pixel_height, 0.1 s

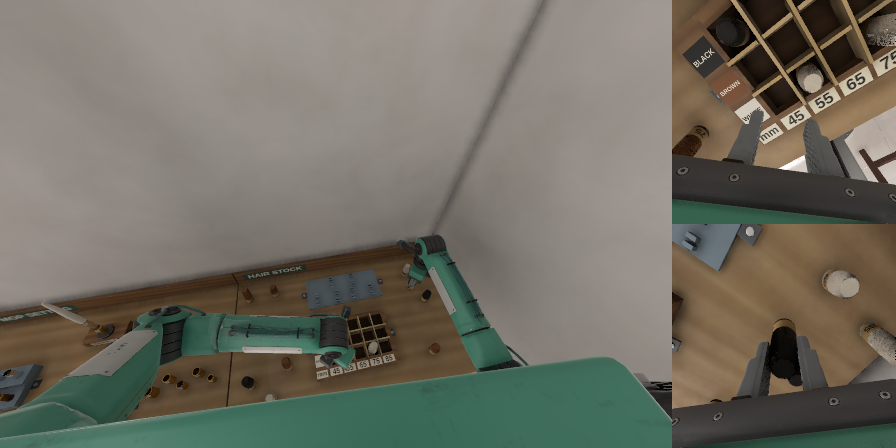R 295 781 432, 0 100 0, 55 0 84, 26. L -7 783 173, 0 100 0, 83 0 -55, 42. Base. Head -6 47. Camera 881, 0 73 68, 100 0 0

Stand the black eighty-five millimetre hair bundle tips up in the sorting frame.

R405286110499500500474 L314367100500500500500 B500500500
